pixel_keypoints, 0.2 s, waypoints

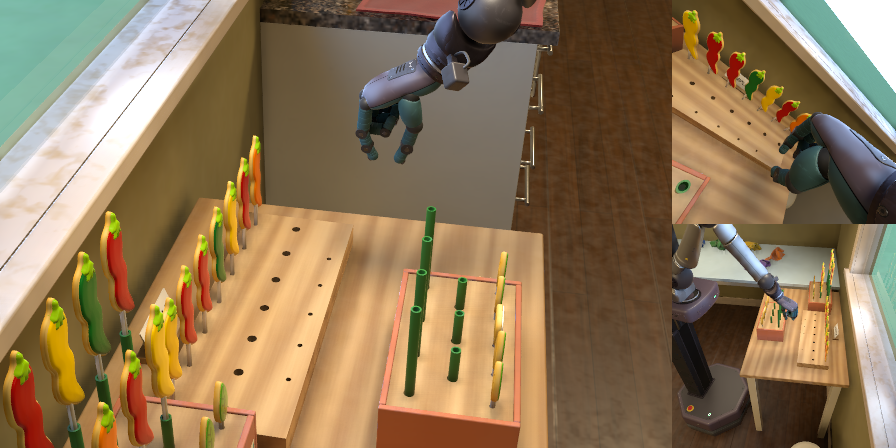R 67 -95 1262, -1 80 60, -98 -13 15, 10, tips 15 29 125, 15 65 126, 6 43 74, -10 40 66, -22 39 59. Base. Camera 863, 2 -83 -56

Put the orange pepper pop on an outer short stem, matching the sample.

R515261527524381525503378524t500500500i500501500m500500499r500500500l500500500 B500500500
